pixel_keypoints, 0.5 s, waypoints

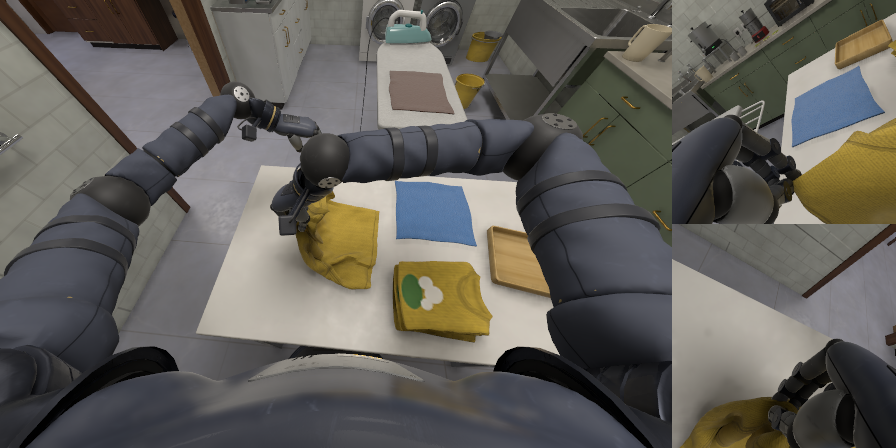R -79 6 505, 18 55 82, -91 -23 35, 0, tips 17 45 122, 19 60 126, 4 56 125, -13 51 122, -28 53 109. L -59 -183 624, 28 54 79, -95 28 15, 0, tips 14 -50 121, 24 -56 126, 4 -52 124, -13 -49 122, -28 -50 109. Base. Head 0 57. Camera 632, 0 -54 -84

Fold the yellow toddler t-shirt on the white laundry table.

R422471599448519579439515582t502522489i501480492m501493497r500500500l500501500 L441366577457420565465415563t504482490i496518492m500505497r500500500l500500500 B500500500 E499500
